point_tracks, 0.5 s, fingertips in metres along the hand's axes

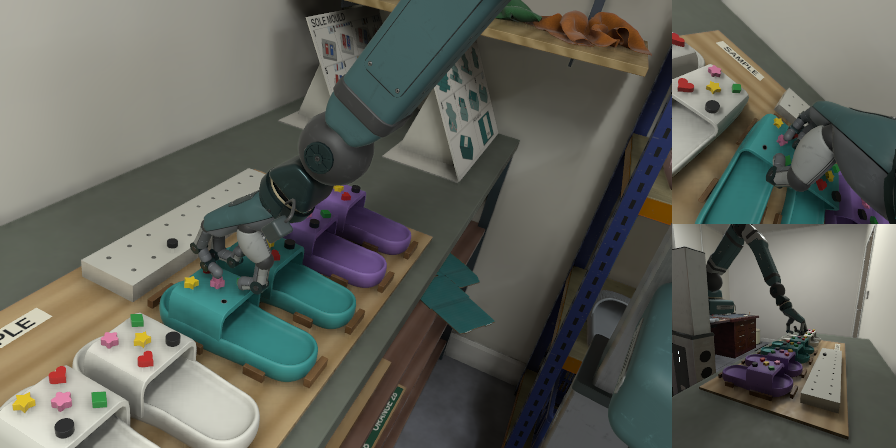R -129 74 698, -12 88 46, -86 -32 39, 14, tips 17 26 106, 17 67 108, 7 43 74. Base. Camera 518, 16 -85 -50
0: (233.5, 195.4, 0.643)
1: (241.1, 288.4, 0.692)
2: (219.3, 278.4, 0.705)
3 thumb: (0.017, 0.026, 0.106)
4 index: (0.017, 0.067, 0.108)
5 middle: (0.007, 0.043, 0.074)
base: (0.000, 0.000, 0.000)

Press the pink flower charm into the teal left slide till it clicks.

0: (229.8, 205.4, 0.651)
1: (240.7, 297.3, 0.698)
2: (219.1, 288.1, 0.712)
3 thumb: (0.017, 0.027, 0.106)
4 index: (0.018, 0.068, 0.108)
